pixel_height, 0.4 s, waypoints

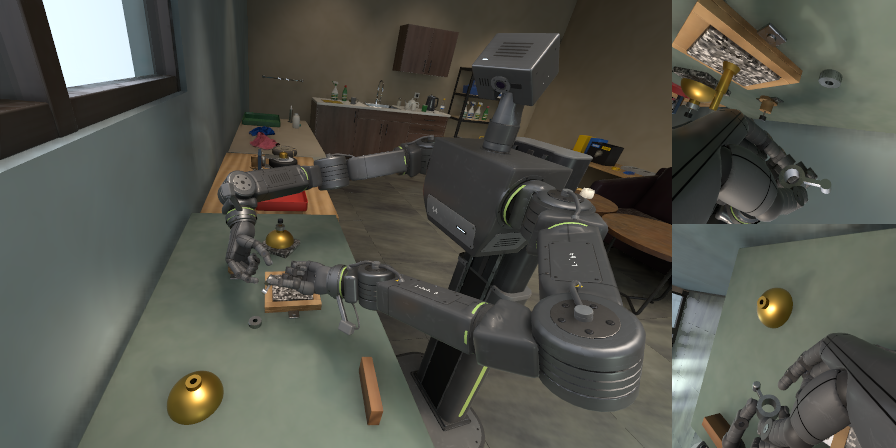R -108 372 483, 80 21 -57, -51 73 -45, 18, tips 13 18 104, 13 61 105, 5 37 61, -8 34 55, -18 33 49. L -80 386 470, -98 -14 -16, 21 -59 -78, 9, tips 14 -24 104, 14 -54 105, 6 -38 53, -9 -35 47, -18 -35 43. Base. Camera 512, 5 46 88, 99 -11 0

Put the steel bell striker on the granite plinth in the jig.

R267277130500499500493t500505500i500495500m500500502r500500502l500500502 L273280126500500500491t501489497i501510497m500500500r500500500l500500500 B500500500
